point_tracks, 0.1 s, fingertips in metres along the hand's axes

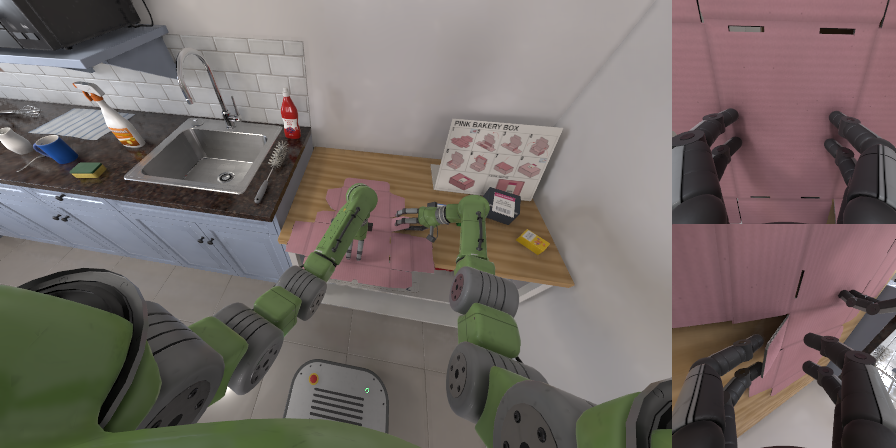R 264 -9 873, -57 12 81, -80 -27 -53, 44, tips 18 -30 147, 18 30 147, -18 30 147, -18 -31 147. L 74 75 851, 0 59 81, 17 -80 58, 101, tips 18 58 147, 18 -59 146, -18 -59 146, -18 58 147. Base. Camera 1540, 0 -61 -80
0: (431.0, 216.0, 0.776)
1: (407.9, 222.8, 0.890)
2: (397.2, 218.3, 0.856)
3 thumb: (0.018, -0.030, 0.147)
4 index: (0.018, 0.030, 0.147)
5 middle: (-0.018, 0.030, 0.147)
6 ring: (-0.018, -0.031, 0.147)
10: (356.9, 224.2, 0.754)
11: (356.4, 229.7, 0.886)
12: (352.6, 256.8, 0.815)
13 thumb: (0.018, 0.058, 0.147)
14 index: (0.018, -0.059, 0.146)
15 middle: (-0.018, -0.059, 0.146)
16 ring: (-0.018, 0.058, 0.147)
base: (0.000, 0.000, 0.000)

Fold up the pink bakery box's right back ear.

0: (427.1, 209.8, 0.766)
1: (404.6, 219.2, 0.879)
2: (393.4, 213.9, 0.847)
6 ring: (-0.018, -0.030, 0.146)
10: (356.6, 225.6, 0.761)
11: (355.8, 233.1, 0.888)
12: (352.6, 256.5, 0.825)
14 index: (0.018, -0.055, 0.147)
15 middle: (-0.018, -0.056, 0.148)
16 ring: (-0.018, 0.059, 0.147)
